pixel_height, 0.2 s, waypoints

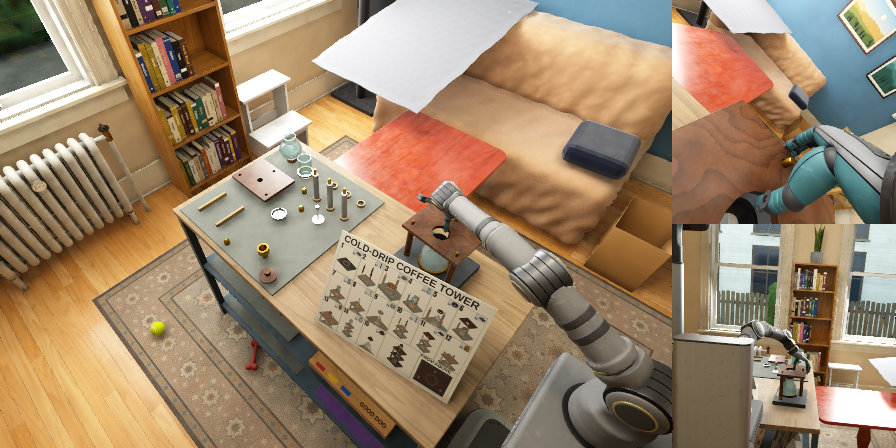R 341 890 777, 1 100 -2, 74 1 68, 57, tips 13 5 105, 18 76 107, 3 75 105. Base. Camera 1063, -1 75 66, 100 1 0

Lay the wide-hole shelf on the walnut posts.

R452223168500500500485t501524497i500491500m500485498 B500500500
